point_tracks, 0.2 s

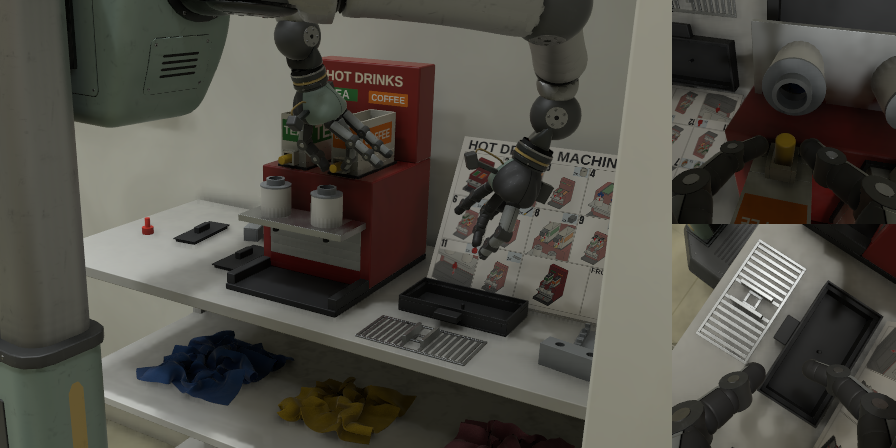R 238 31 1321, -43 85 31, -8 -37 92, 28, tips 0 -24 144, 23 102 129, 0 22 146, -23 103 129. L -3 -108 1434, 26 85 46, -84 -4 54, 24, tips 0 22 144, 23 -103 129, 0 -20 146, -23 -97 134. Base. Camera 576, 2 -95 -30
0: (518.0, 178.1, 1.284)
1: (485.3, 248.3, 1.299)
2: (477.8, 236.5, 1.343)
3: (0.000, -0.024, 0.144)
4: (0.023, 0.102, 0.129)
5: (0.000, 0.022, 0.146)
6: (-0.023, 0.103, 0.129)
10: (315.0, 98.9, 1.379)
11: (322.8, 161.7, 1.446)
12: (343.8, 161.6, 1.422)
13: (0.000, 0.022, 0.144)
14: (0.023, -0.103, 0.129)
15: (0.000, -0.020, 0.146)
16: (-0.023, -0.097, 0.134)
base: (0.000, 0.000, 0.000)

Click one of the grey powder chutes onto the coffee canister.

0: (518.1, 178.1, 1.284)
1: (485.3, 248.3, 1.298)
2: (477.8, 236.5, 1.343)
6: (-0.023, 0.102, 0.129)
10: (315.1, 99.0, 1.380)
11: (322.8, 161.7, 1.446)
12: (343.9, 161.6, 1.422)
14: (0.023, -0.103, 0.128)
16: (-0.023, -0.102, 0.129)
